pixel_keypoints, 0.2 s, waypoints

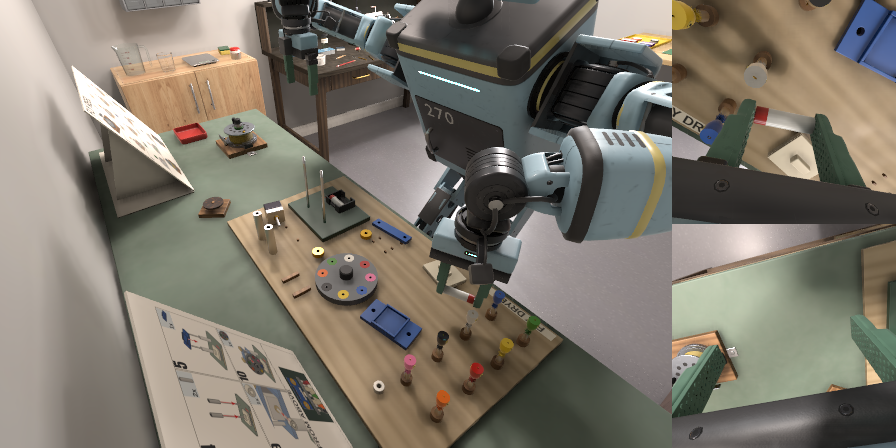R -90 -367 899, 3 77 64, 55 52 -65, 110. L 201 110 558, 3 77 64, -87 -30 40, 49. Base. Camera 522, -3 -77 -64

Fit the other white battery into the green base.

R460213500 L631496502597570498634590506 B500500500
